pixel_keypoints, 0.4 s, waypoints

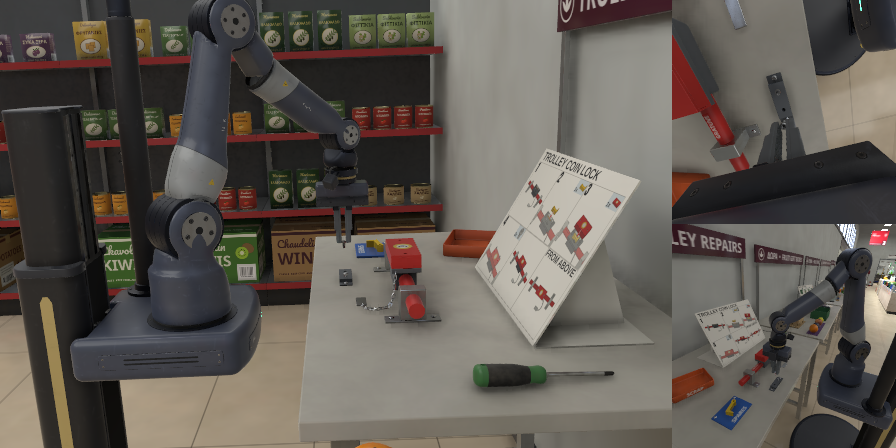R 17 28 1366, 4 97 23, -100 4 -1, 9. Base. Camera 432, -4 -97 -23

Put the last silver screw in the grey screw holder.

R505468508512547508503548508 B500500500
